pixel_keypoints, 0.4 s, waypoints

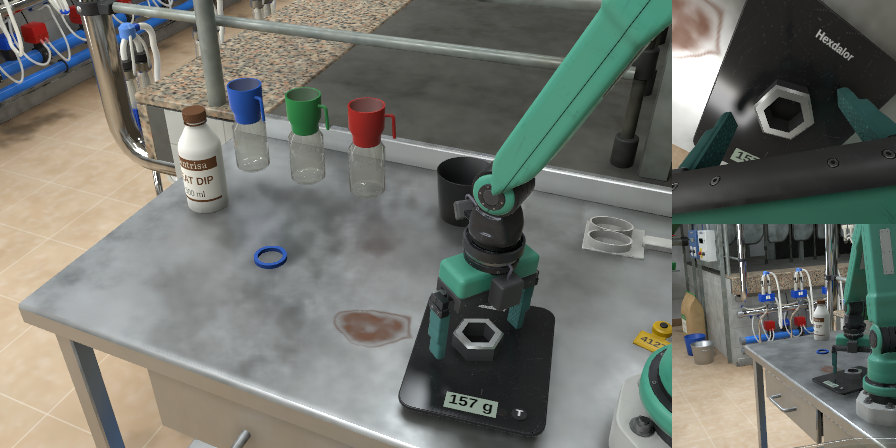R 179 136 863, 0 81 59, 90 -26 36, 110. Camera 645, -4 -83 -56

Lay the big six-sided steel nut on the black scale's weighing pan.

R666472441597613448687568456
